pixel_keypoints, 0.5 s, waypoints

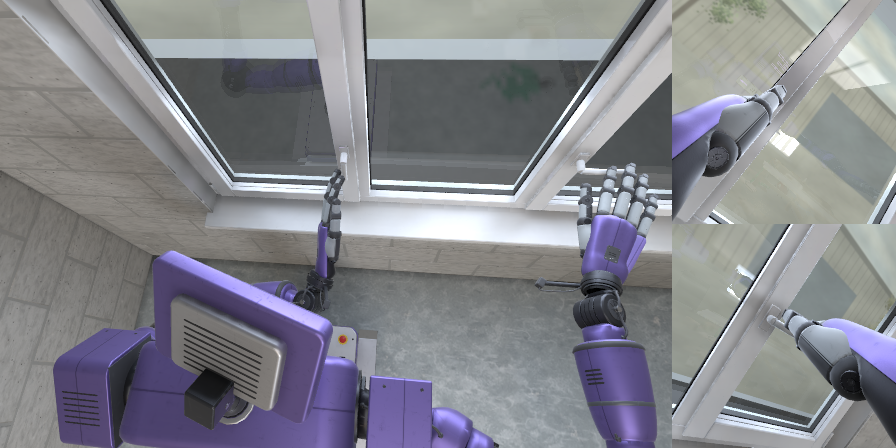R 740 -3 1258, 27 -25 93, 32 -89 -33, 49, tips 97 182 130, 46 246 176, 8 268 179, -31 254 170, -70 215 149. L 111 -15 1355, 89 -46 4, 46 89 7, 43, tips 97 -182 131, 43 -239 182, 9 -263 183, -30 -248 176, -68 -211 155. Camera 2361, -9 -35 -93

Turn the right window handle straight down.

R753508535735510533748477533t500500500i500506491m500500500r500500501 L476541494516543494510511490t500500500i504488488m499495495r499494494l499496494
